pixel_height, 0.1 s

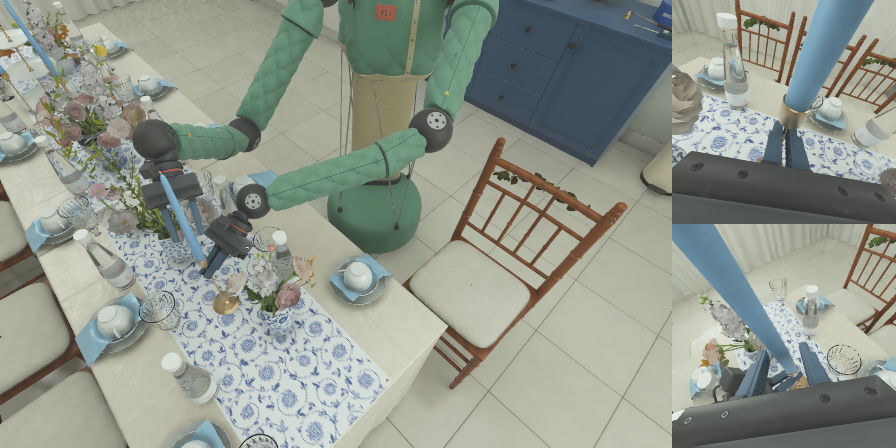R -323 630 462, 30 62 -72, -92 -1 -40, 42. L -322 778 452, -55 47 -69, -78 0 62, 6. Camera 954, -1 79 61, 100 1 0

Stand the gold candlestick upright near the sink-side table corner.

R186227324501500500505 L206271177500500500494
